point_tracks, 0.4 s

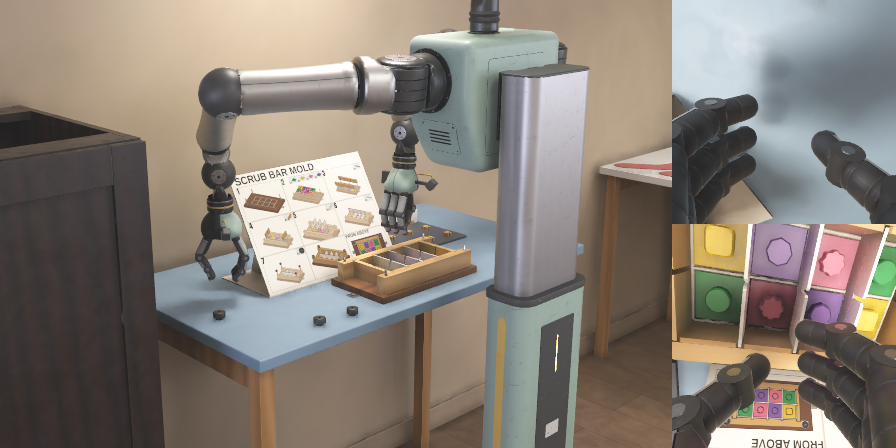R 158 5 2361, -5 98 21, -55 14 -82, 18, tips 0 -18 145, 23 16 146, 0 17 146, -23 16 146. L -258 111 2194, 1 96 28, -99 6 -16, 36, tips 0 28 145, 23 -26 146, 0 -26 146, -23 -26 146. Base. Camera 1638, -1 -96 -28
0: (402.1, 177.0, 2.337)
1: (402.7, 223.9, 2.377)
2: (395.1, 226.1, 2.346)
3: (0.000, -0.018, 0.145)
4: (0.023, 0.016, 0.146)
5: (0.000, 0.017, 0.146)
6: (-0.023, 0.016, 0.146)
10: (220.0, 221.1, 2.160)
11: (210.2, 272.1, 2.190)
12: (234.8, 270.4, 2.199)
13: (0.000, 0.028, 0.145)
14: (0.023, -0.026, 0.146)
15: (0.000, -0.026, 0.146)
16: (-0.023, -0.026, 0.146)
base: (0.000, 0.000, 0.000)

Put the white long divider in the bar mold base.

0: (404.0, 165.6, 2.443)
1: (403.6, 210.1, 2.488)
2: (401.6, 213.0, 2.452)
4: (0.023, 0.017, 0.146)
10: (219.8, 221.3, 2.159)
11: (209.8, 272.3, 2.189)
12: (234.6, 270.6, 2.198)
